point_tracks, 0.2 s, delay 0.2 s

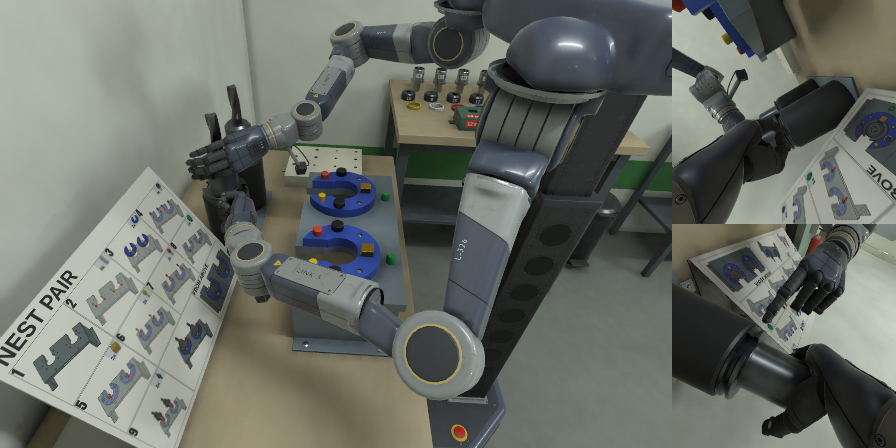R -281 -136 823, -95 5 32, -22 62 -75, 84, tips 15 -3 124, 21 97 126, 4 96 125, -12 97 121, -27 95 107. L -253 -19 765, -88 -17 44, -46 56 -69, 0, tips 32 -78 94, 29 -110 121, 5 -41 64, -10 -38 59, -22 -37 55. Base. Camera 656, 3 -77 -64
0: (255.1, 155.0, 0.785)
1: (218.0, 149.9, 0.862)
2: (195.2, 173.4, 0.784)
3: (0.015, -0.003, 0.124)
4: (0.021, 0.097, 0.126)
5: (0.004, 0.096, 0.125)
6: (-0.012, 0.097, 0.121)
7: (-0.027, 0.095, 0.107)
10: (257.7, 224.1, 0.712)
11: (208.0, 216.4, 0.758)
12: (214.7, 211.1, 0.772)
13: (0.032, -0.078, 0.094)
14: (0.029, -0.110, 0.121)
15: (0.005, -0.041, 0.064)
16: (-0.010, -0.038, 0.059)
17: (-0.022, -0.037, 0.055)
base: (0.000, 0.000, 0.000)

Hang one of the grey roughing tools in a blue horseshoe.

0: (256.0, 168.4, 0.806)
1: (219.7, 162.2, 0.884)
2: (197.7, 186.3, 0.805)
5: (0.004, 0.097, 0.125)
6: (-0.012, 0.096, 0.121)
10: (257.7, 224.0, 0.712)
11: (208.0, 216.3, 0.758)
12: (214.8, 211.0, 0.772)
15: (0.005, -0.040, 0.064)
